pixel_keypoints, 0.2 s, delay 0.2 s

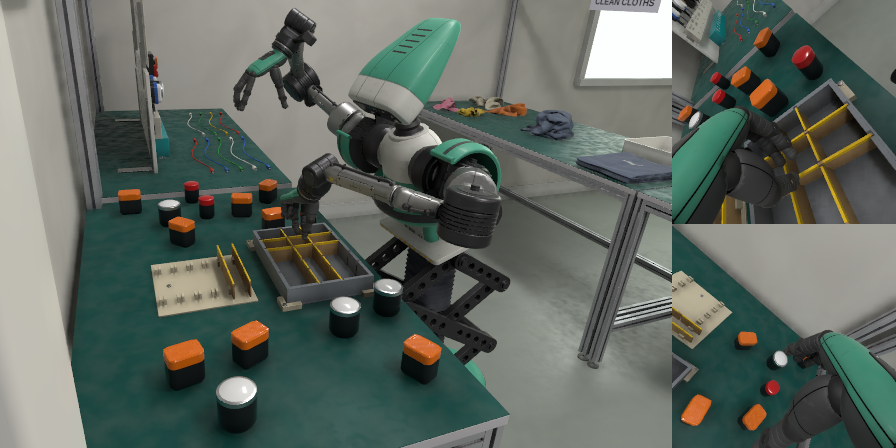R -186 -304 1298, -5 91 40, -89 14 -43, 96, tips 15 -12 123, 21 106 124, 4 106 125, -13 107 122, -28 104 102. L -80 17 1227, -11 90 43, 40 43 -81, 12, tips 15 -33 124, 24 -60 125, 6 -60 125, -10 -40 61, -22 -40 54. Camera 590, 5 -91 -40

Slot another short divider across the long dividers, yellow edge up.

R426248500 L455429473457506472446497472t500500500i500500500m501499500r500500503l501501505
